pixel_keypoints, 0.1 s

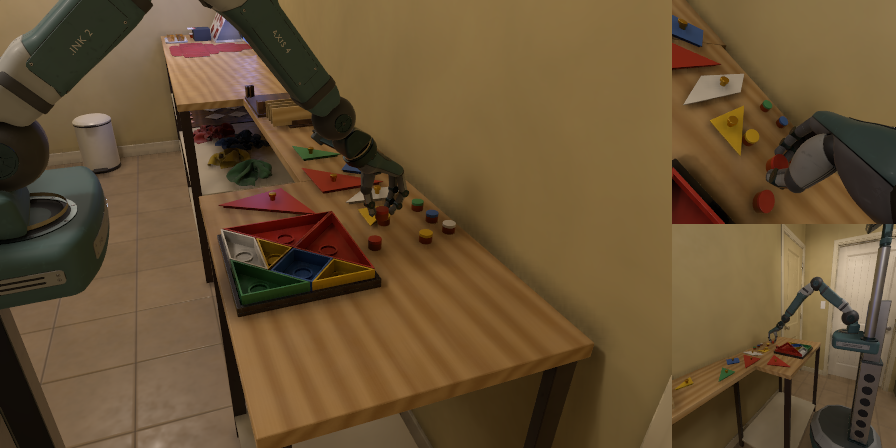R 92 -34 1015, 1 87 49, 89 -23 39, 22, tips 15 27 125, 21 63 126, 4 64 126. Base. Camera 532, -1 -88 -48

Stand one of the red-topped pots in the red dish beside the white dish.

R521387493515473495527469490t500508498i499496499m500497499 B500500500
